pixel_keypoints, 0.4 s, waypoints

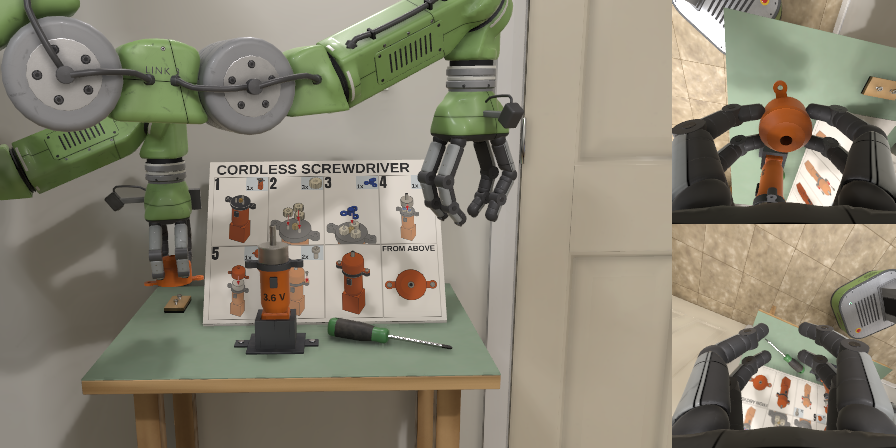R 167 -18 859, 1 98 21, -89 11 -43, 33, tips 18 -24 147, 18 24 147, -18 24 147, -18 -24 147. L -252 80 1051, 2 98 22, -16 -21 96, 40, tips 18 29 134, 18 -27 130, -18 -26 130, -18 29 131. Base. Camera 418, -1 -98 -21

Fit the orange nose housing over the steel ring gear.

R632335500646474501611480499t500500500i500500501m500500501r500500500 L356371481365484476359493489t500491495i500515494m500514495r500482492 B500500500
